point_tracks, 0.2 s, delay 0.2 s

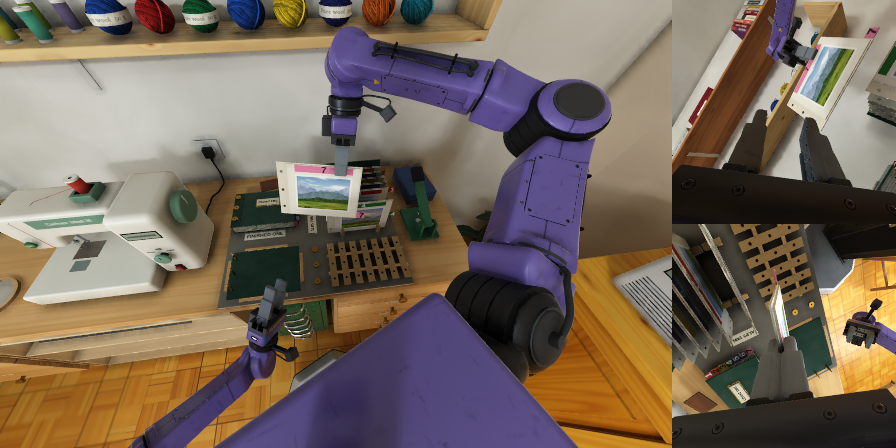R 11 -129 531, -6 79 61, -4 61 -79, 4. L -143 154 536, 27 -94 -19, 28 -11 95, 36. Base. Head -31 54. Camera 1424, 0 -59 -81
0: (344.0, 113.4, 0.457)
1: (339.9, 166.4, 0.540)
2: (339.6, 170.6, 0.522)
10: (264.8, 330.3, 0.558)
11: (281.1, 283.1, 0.562)
12: (268.7, 292.2, 0.509)
base: (0.000, 0.000, 0.000)
head: (-0.546, 0.939)

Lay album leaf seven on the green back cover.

0: (313.8, 142.8, 0.474)
1: (307.4, 196.3, 0.525)
2: (304.7, 198.2, 0.507)
10: (264.7, 330.2, 0.558)
11: (281.1, 283.1, 0.562)
12: (268.7, 292.2, 0.509)
base: (0.000, 0.000, 0.001)
